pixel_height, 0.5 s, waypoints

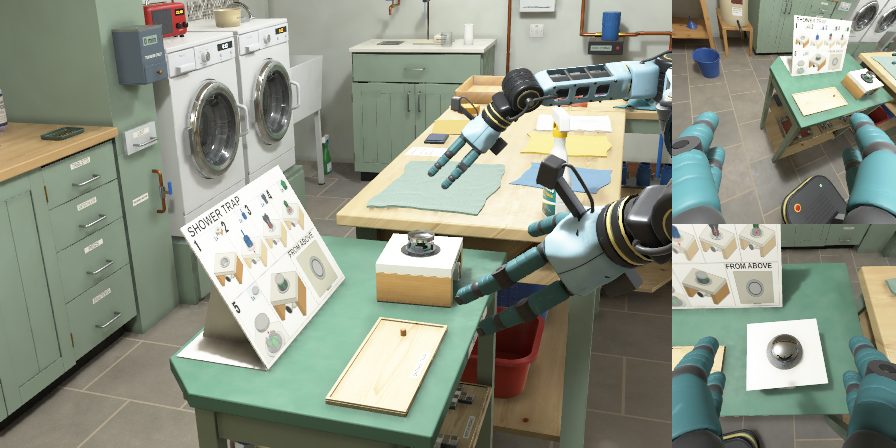R 213 447 1542, -62 75 23, 35 0 94, 112, tips 19 -66 131, 19 66 131, -19 66 131, -19 -66 131. L 168 322 715, -51 54 67, 68 -23 70, 112, tips 19 66 131, 19 -66 131, -19 -66 131, -19 66 131. Base. Camera 726, -1 34 94, 100 4 0

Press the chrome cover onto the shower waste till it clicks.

R447166281501499500500t500501500i500500500m500500500r500500500 L515274404 B500500500
